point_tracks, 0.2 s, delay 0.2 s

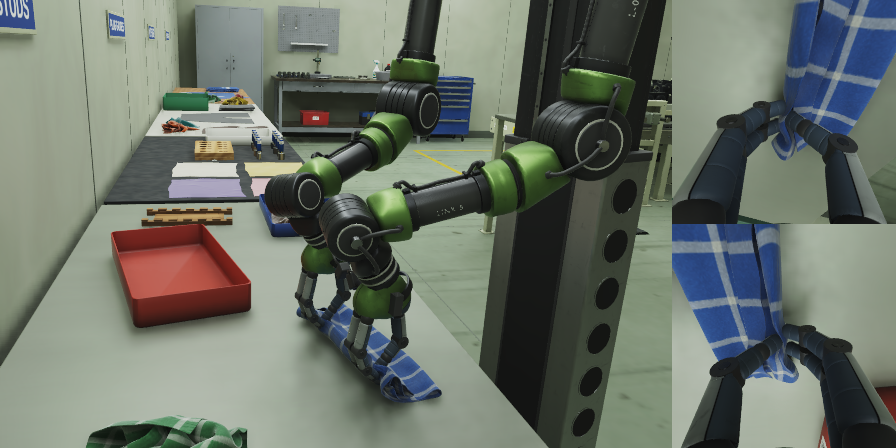R -27 165 1052, -9 96 26, -88 4 -47, 0, tips 0 -10 145, 12 6 147, -12 7 147. L 57 217 892, -10 96 25, 88 -4 48, 0, tips 0 8 144, 12 -5 147, -12 -6 146. Base. Camera 1316, 4 -96 -29
0: (326.0, 251.6, 1.021)
1: (324.9, 314.7, 1.057)
2: (314.9, 316.0, 1.047)
3: (0.000, -0.010, 0.145)
4: (0.012, 0.006, 0.147)
5: (-0.012, 0.007, 0.147)
10: (382.3, 292.1, 0.862)
11: (378.3, 364.9, 0.897)
12: (367.1, 366.9, 0.887)
13: (0.000, 0.008, 0.144)
14: (0.012, -0.005, 0.147)
15: (-0.012, -0.006, 0.146)
base: (0.000, 0.000, 0.000)

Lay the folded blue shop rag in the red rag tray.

0: (338.7, 238.1, 1.026)
1: (329.6, 302.4, 1.054)
2: (319.9, 302.2, 1.044)
3: (0.000, 0.012, 0.134)
4: (0.012, -0.011, 0.138)
5: (-0.012, -0.012, 0.138)
10: (396.7, 275.7, 0.865)
11: (384.4, 350.4, 0.894)
12: (373.5, 350.8, 0.884)
13: (0.000, -0.011, 0.133)
14: (0.012, 0.012, 0.137)
15: (-0.012, 0.010, 0.138)
